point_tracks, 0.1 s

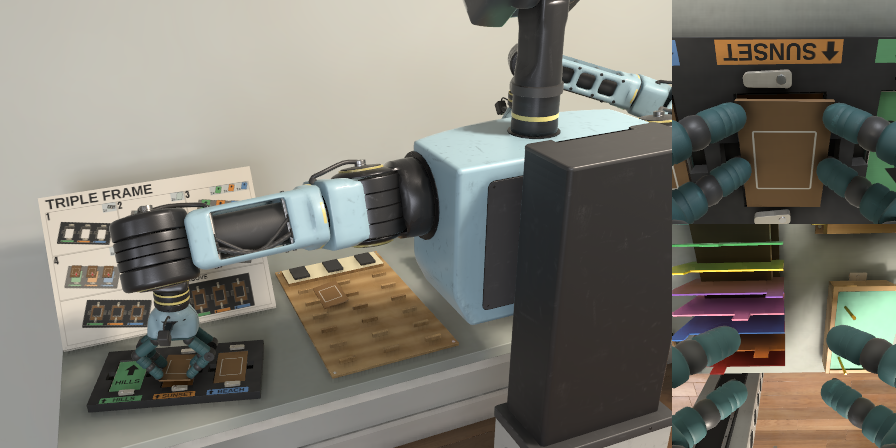R 370 -108 1327, 5 90 43, 95 -18 27, 45, tips 19 -30 115, 19 30 115, -19 30 115, -19 -30 115. L -278 264 1146, -1 95 31, -100 0 -5, 39, tips 19 28 113, 19 -27 113, -19 -27 113, -19 28 113. Base. Camera 726, -5 -90 -42
0: (521.6, 112.1, 1.276)
1: (503.3, 172.3, 1.318)
2: (531.1, 167.4, 1.336)
3: (0.019, -0.030, 0.115)
4: (0.019, 0.030, 0.115)
5: (-0.019, 0.030, 0.115)
6: (-0.019, -0.030, 0.115)
10: (171.9, 311.3, 1.109)
11: (159.3, 373.9, 1.145)
12: (193.4, 373.3, 1.148)
13: (0.019, 0.028, 0.113)
14: (0.019, -0.027, 0.113)
15: (-0.019, -0.027, 0.113)
16: (-0.019, 0.028, 0.113)
base: (0.000, 0.000, 0.000)

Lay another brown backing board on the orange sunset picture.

0: (521.5, 112.1, 1.276)
1: (503.3, 172.4, 1.319)
2: (531.0, 167.5, 1.336)
5: (-0.019, 0.031, 0.115)
6: (-0.019, -0.030, 0.114)
10: (169.0, 314.6, 1.108)
11: (164.9, 376.1, 1.149)
12: (190.1, 374.5, 1.150)
13: (0.019, 0.026, 0.112)
14: (0.019, -0.024, 0.112)
15: (-0.019, -0.023, 0.112)
16: (-0.019, 0.023, 0.112)
